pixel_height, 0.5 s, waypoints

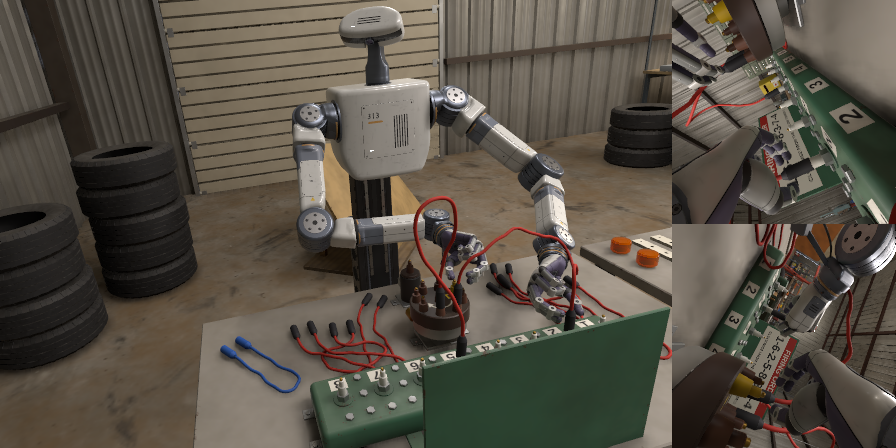R 233 505 886, -43 16 -89, 89 -10 -45, 25, tips 15 27 124, 24 66 125, 7 67 125, -10 40 65, -22 39 59. L 420 545 776, 22 23 -95, 97 7 24, 33, tips 15 -23 124, 24 -71 125, 7 -71 126, -10 -40 65, -21 -39 60. Base. Camera 674, -3 37 93, 100 9 0

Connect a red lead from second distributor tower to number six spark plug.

R466249197514494499500t500499500i500500500m500500500l500500500 L548294137504500501500t500500500i500500500m500500500r500500501l500500500 B500500500
